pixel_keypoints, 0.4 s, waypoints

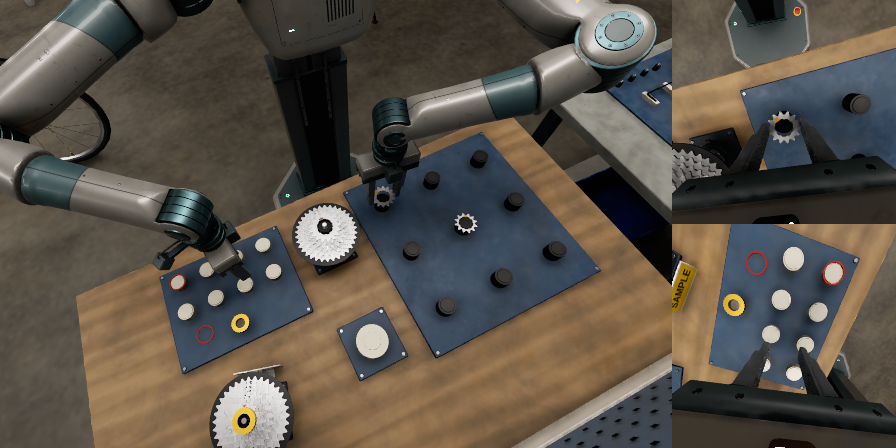R -226 93 784, 7 42 91, -56 -73 38, 54. L 119 -74 850, 6 43 90, 94 -32 9, 58. Base. Camera 799, -6 -43 -90

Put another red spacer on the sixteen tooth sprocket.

R330640419366677428351634431 L549414500558449499534461500 B500500500
